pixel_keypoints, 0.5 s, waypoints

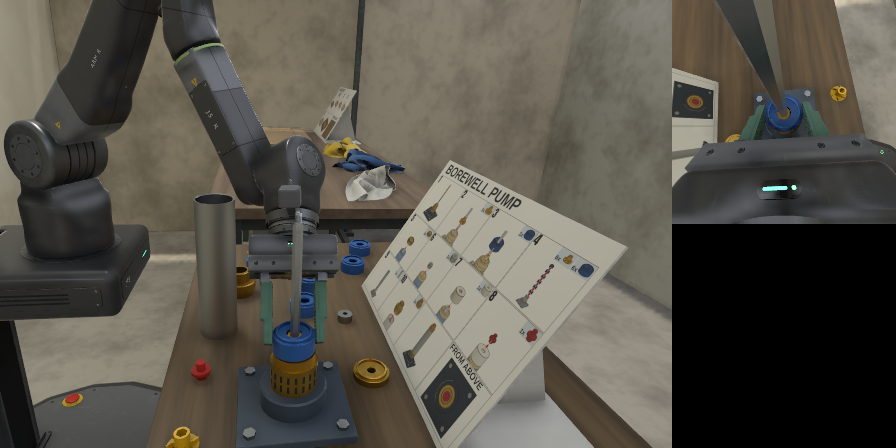R -51 133 521, 5 94 -34, -99 -1 -16, 51. Base. Camera 1129, 6 -94 -33

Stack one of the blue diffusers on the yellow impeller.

R456526503491665506422669501 B500500500
